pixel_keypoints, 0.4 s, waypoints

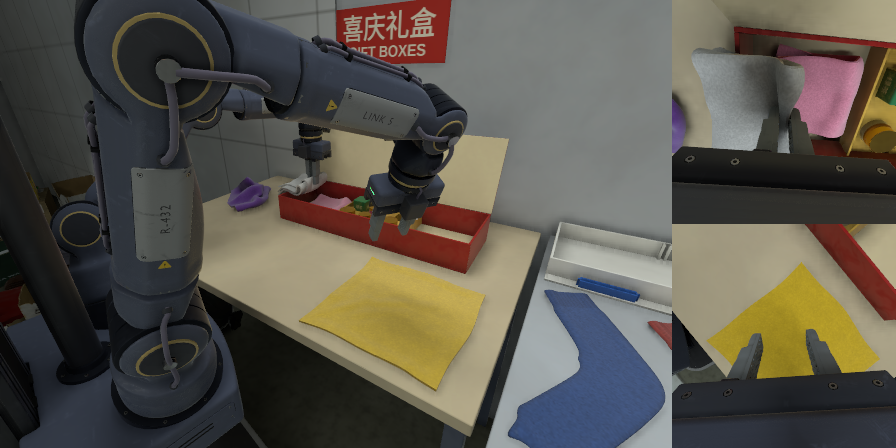R 94 11 598, -12 65 75, 94 -17 30, 48. L -70 -136 1038, 2 90 43, 82 23 -52, 10. Base. Camera 433, -3 -90 -44

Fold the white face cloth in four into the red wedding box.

R571432500 L475375500479434502474433497 B500500500
